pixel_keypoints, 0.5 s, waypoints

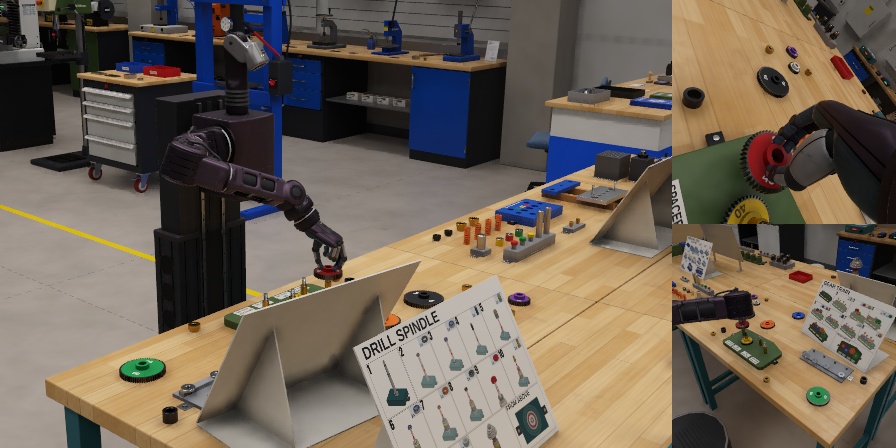R -17 101 2108, -2 95 31, 100 5 -7, 21, tips 12 20 104, 20 54 105, 5 54 105, -9 36 47, -18 35 43. Base. Camera 1671, 2 -96 -29

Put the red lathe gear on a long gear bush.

R493498502487567502498569502t501516496i499491497m500493496r500500500l500500500 B500500500
